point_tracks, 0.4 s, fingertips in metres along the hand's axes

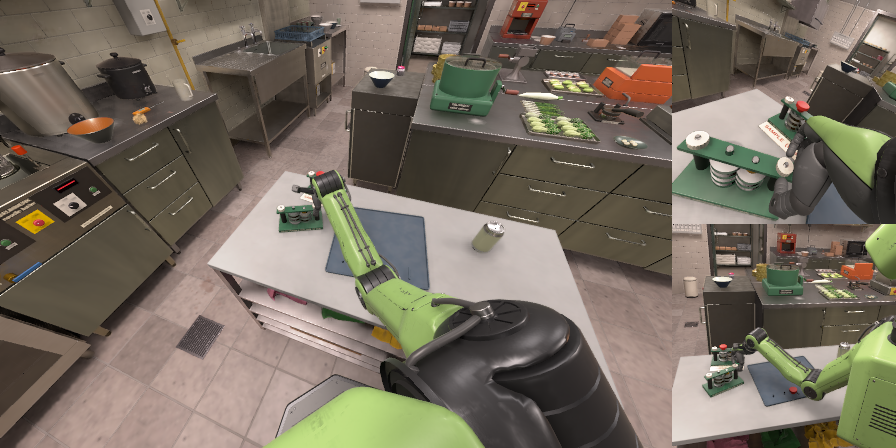R -70 -57 797, -22 63 74, 7 -75 66, 20, tips 16 22 107, 17 71 108, 6 44 74, -10 40 66. Head -28 49. Camera 633, 0 -66 -75
0: (320.9, 180.7, 0.708)
1: (314.5, 210.9, 0.783)
2: (316.0, 202.9, 0.810)
3 thumb: (0.016, 0.022, 0.107)
4 index: (0.017, 0.071, 0.108)
5 middle: (0.006, 0.044, 0.074)
6 ring: (-0.010, 0.040, 0.066)
head: (-0.495, 0.847)

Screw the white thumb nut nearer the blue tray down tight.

0: (316.9, 179.3, 0.708)
1: (315.8, 210.6, 0.783)
2: (315.4, 202.7, 0.810)
3 thumb: (0.017, 0.023, 0.107)
4 index: (0.016, 0.071, 0.108)
